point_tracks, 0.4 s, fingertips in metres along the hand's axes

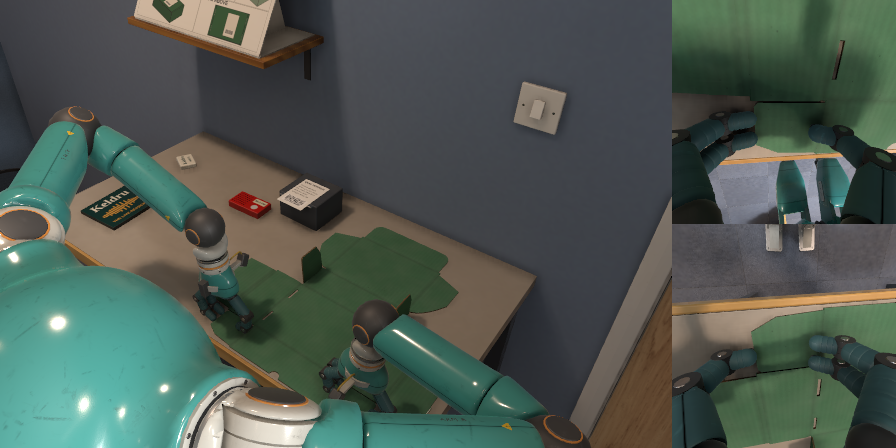R 33 321 1010, -12 73 67, -79 -48 38, 51, tips 0 -36 130, 12 32 131, -12 32 131. L -217 203 1158, 9 84 54, 79 27 -55, 50, tips 0 33 129, 12 -34 130, -12 -34 130. Base. Camera 871, 2 -79 -61
0: (363.8, 365.7, 0.930)
1: (370.0, 416.0, 0.996)
2: (337.8, 392.1, 1.024)
3 thumb: (0.000, -0.036, 0.130)
4 index: (0.012, 0.032, 0.131)
5 middle: (-0.012, 0.032, 0.131)
10: (216.6, 276.2, 1.093)
11: (240.4, 329.0, 1.138)
12: (216.5, 316.3, 1.177)
13 thumb: (0.000, 0.033, 0.129)
14 index: (0.012, -0.034, 0.130)
15 middle: (-0.012, -0.034, 0.130)
base: (0.000, 0.000, 0.000)

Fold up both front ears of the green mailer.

0: (363.2, 362.4, 0.926)
1: (365.5, 410.3, 0.996)
2: (339.8, 391.1, 1.018)
3 thumb: (0.000, -0.032, 0.130)
10: (217.0, 274.3, 1.089)
11: (240.7, 327.2, 1.134)
12: (217.7, 315.2, 1.171)
13 thumb: (0.000, 0.033, 0.130)
14 index: (0.012, -0.031, 0.131)
15 middle: (-0.012, -0.032, 0.132)
